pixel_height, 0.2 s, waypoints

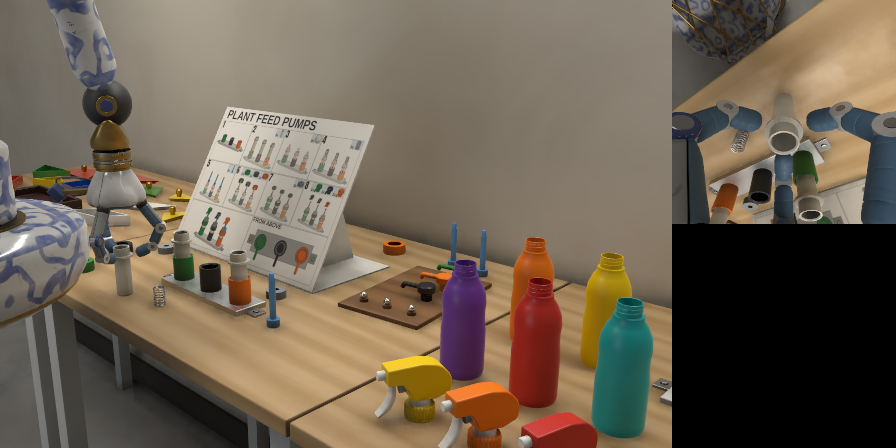R -356 371 1141, 0 100 0, 31 0 95, 45, tips 0 -30 133, 26 15 132, -26 15 132. Base. Camera 435, 0 27 96, 100 1 0

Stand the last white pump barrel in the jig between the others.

R122265049500500501500i499499500m500500500 B500500500
